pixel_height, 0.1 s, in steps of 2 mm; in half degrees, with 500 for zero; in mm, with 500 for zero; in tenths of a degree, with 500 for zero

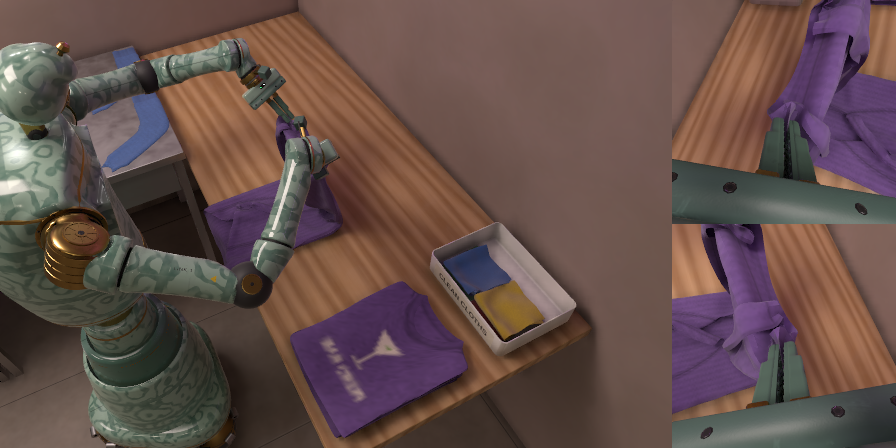R -69 920 971, 11 74 67, 88 -39 28, 3. L -159 921 1156, 61 74 -29, -73 38 -56, 3. Base. Camera 1984, -3 77 64, 100 3 0

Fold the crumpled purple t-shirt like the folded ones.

R320162532500500500497 L288116531500500500497 B491500500
